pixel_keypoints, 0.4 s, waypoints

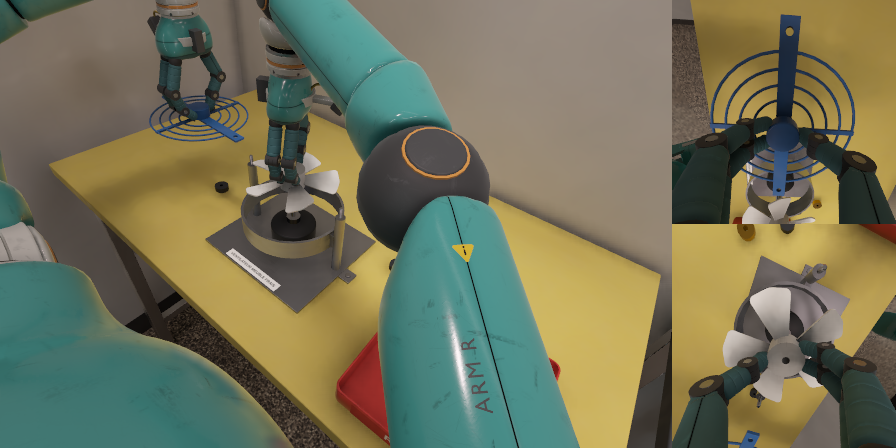R -67 -89 569, -6 73 68, -23 65 -72, 31, tips 0 -24 145, 12 23 146, -12 25 146. L -245 -210 654, -6 73 68, 64 -50 59, 26, tips 0 22 145, 12 -20 146, -12 -21 146. Base. Camera 488, 7 -73 -68

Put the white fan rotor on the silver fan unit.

R455317520460416508453435528t500521492i500485495m500483494 L348213499370318493355327506t500483494i500515495m500516495 B500500500
